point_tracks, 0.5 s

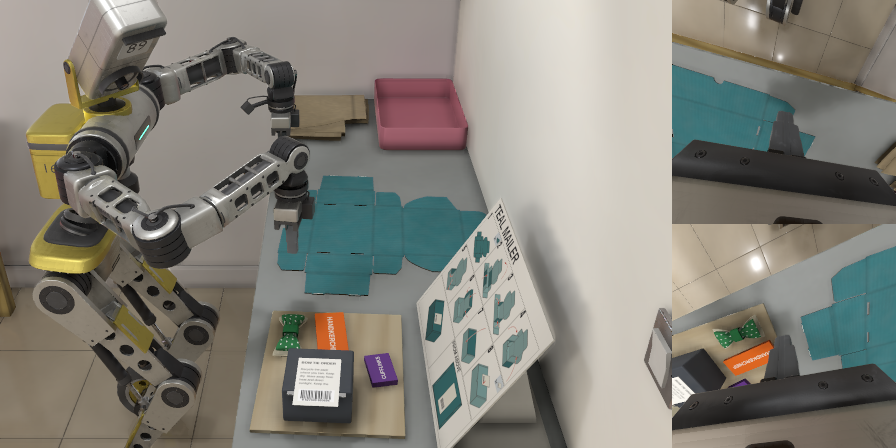R -88 46 1534, 0 85 53, 15 -52 84, 0. L -137 -184 1928, 0 85 53, -2 -53 85, 0. Base. Camera 1001, 0 -85 -53
0: (289.9, 194.5, 1.471)
1: (290.7, 248.2, 1.526)
2: (292.7, 242.8, 1.543)
10: (280.1, 108.1, 1.864)
11: (281.9, 149.7, 1.937)
12: (281.6, 153.3, 1.920)
base: (0.000, 0.000, 0.000)

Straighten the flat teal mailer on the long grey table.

0: (290.3, 194.0, 1.472)
1: (291.0, 247.7, 1.527)
2: (293.0, 242.3, 1.544)
10: (280.2, 107.9, 1.865)
11: (282.1, 149.6, 1.938)
12: (281.8, 153.1, 1.921)
base: (0.008, 0.000, 0.012)
